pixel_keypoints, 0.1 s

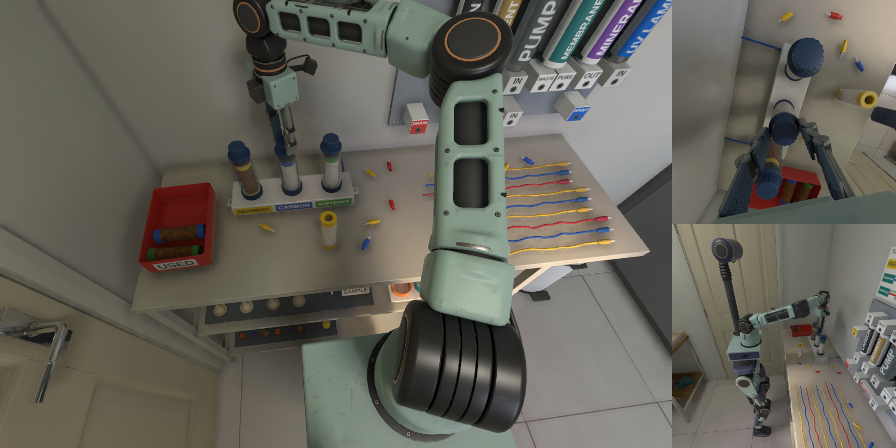R -126 -204 752, 0 55 84, 61 66 -43, 49. Base. Head -8 57. Camera 743, 0 -55 -84

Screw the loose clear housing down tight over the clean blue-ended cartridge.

R439307500435367491460380510 B500500500
